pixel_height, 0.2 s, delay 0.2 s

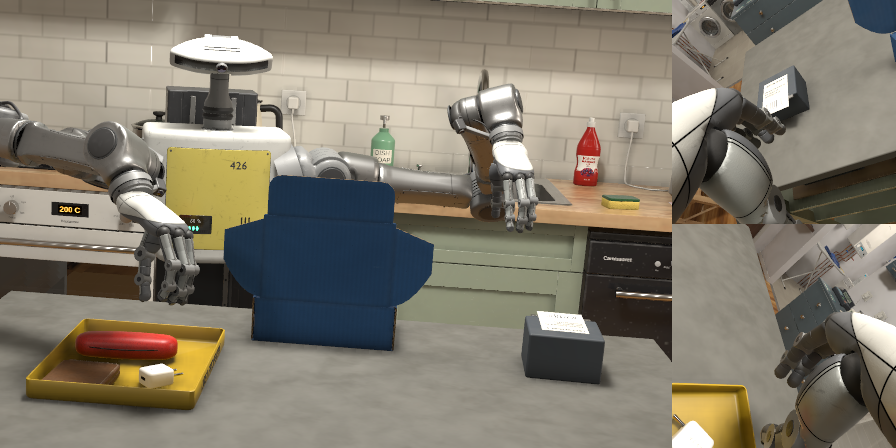R -223 408 1440, -1 97 -26, 77 -16 -62, 47, tips 13 19 134, 25 83 135, 6 82 135, -11 84 131. L 343 363 1954, 0 100 0, -20 0 98, 104, tips 9 10 133, 25 -112 135, 6 -113 135, -11 -113 131. Base. Camera 559, 1 20 98, 100 -6 0

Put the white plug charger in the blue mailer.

R158300133528521497501t500500500i500499500m500500500r500500500 L502217195500500500500 B500500500
